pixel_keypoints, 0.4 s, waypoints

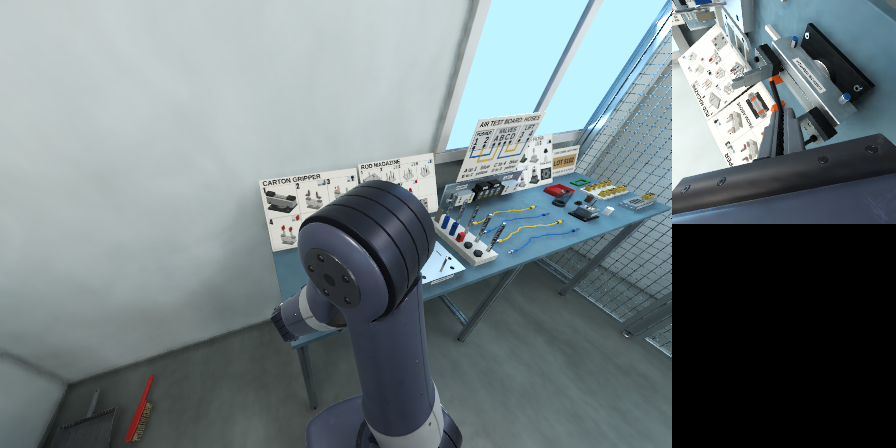R -13 180 672, 35 -7 93, -20 97 15, 4. Base. Camera 1550, 0 -78 -62

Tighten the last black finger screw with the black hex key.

R465608509493589490491596489 B500500500
